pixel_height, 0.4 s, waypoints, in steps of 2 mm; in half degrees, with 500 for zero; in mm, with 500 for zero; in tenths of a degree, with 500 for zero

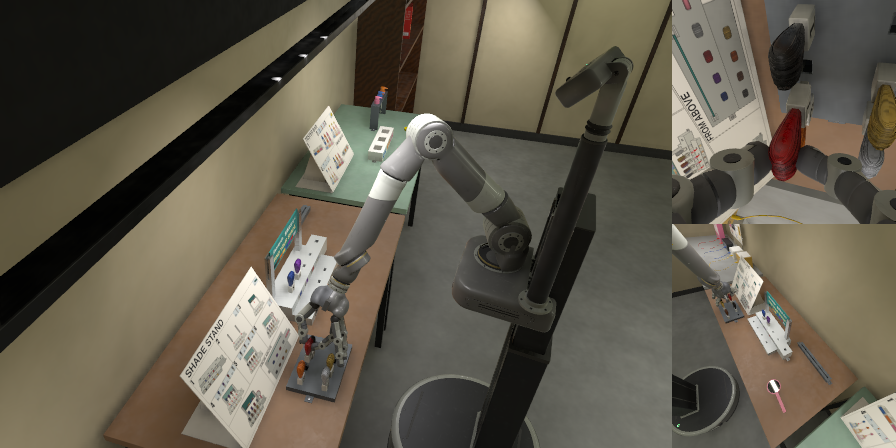R -44 1111 971, -41 83 -39, 88 26 -39, 14, tips 0 -20 175, 30 106 171, 0 18 178, -30 108 170. Base. Camera 2100, 2 58 81, 100 -3 0

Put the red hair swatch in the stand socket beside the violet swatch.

R317311536502494513487t500510496i500493504m500483494r500494503 B499500500
